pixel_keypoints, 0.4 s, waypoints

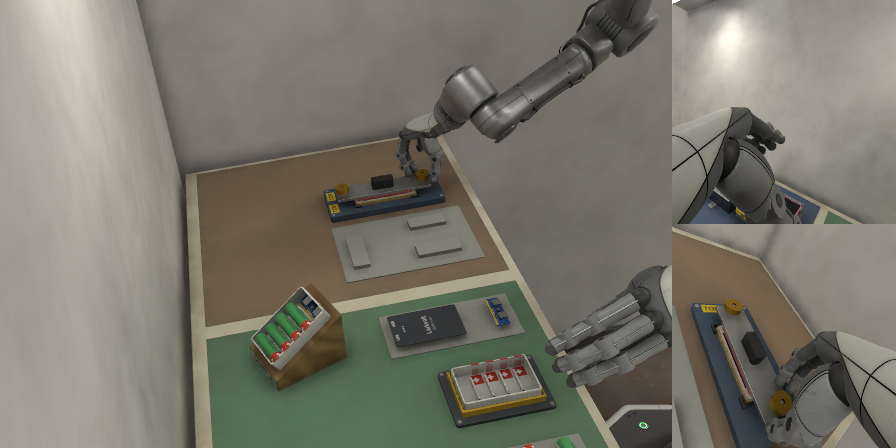R 171 -103 1656, 10 81 58, -71 -35 62, 39, tips 14 22 134, 26 77 135, 7 77 135, -11 43 68. L 245 112 842, -74 47 49, 47 -18 87, 104, tips 9 10 133, 25 -112 135, 7 -113 135, -11 -113 131. Base. Camera 944, -10 -81 -58

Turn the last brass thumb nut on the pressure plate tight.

R581342499597420509571423490t500502500i500500500m500499501r500500502 L847585501750636501724689501 B500500500
